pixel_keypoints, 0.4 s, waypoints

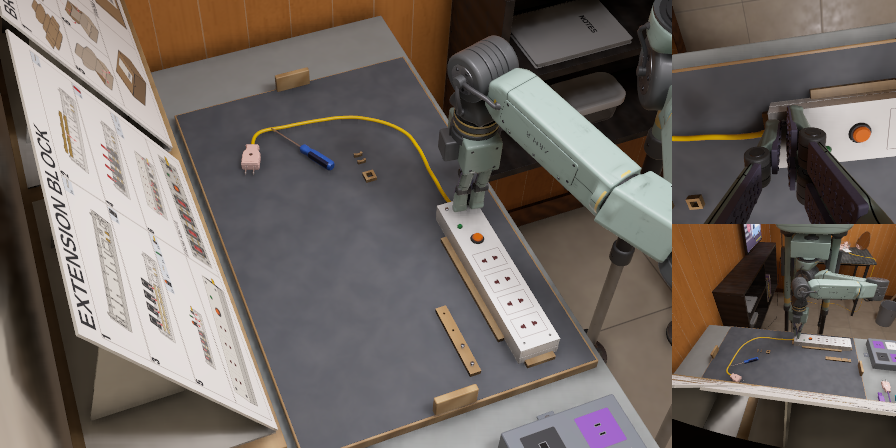R 194 -41 1417, 2 65 76, 21 74 -63, 4. Base. Camera 1124, -2 -65 -76

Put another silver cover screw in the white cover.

R636372500624444503633473497 B500500500
